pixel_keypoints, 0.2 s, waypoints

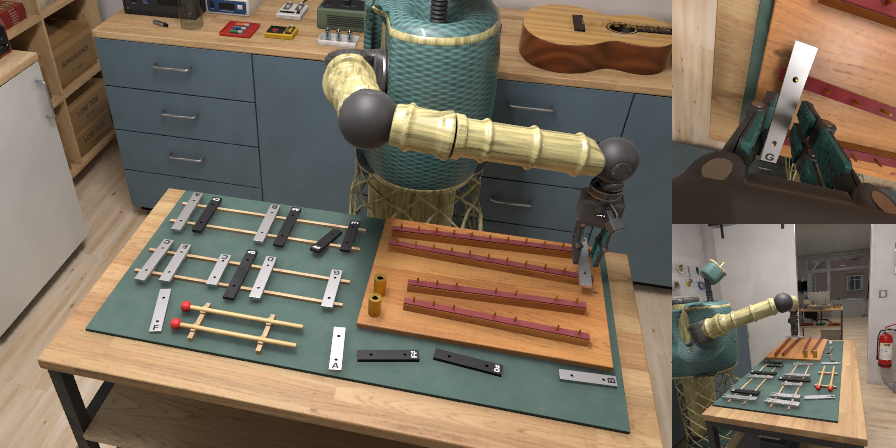R 536 60 1393, 0 79 61, -97 -14 18, 27. Base. Camera 977, 1 -79 -61

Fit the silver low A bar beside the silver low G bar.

R750452489750524490723518490 B500500501
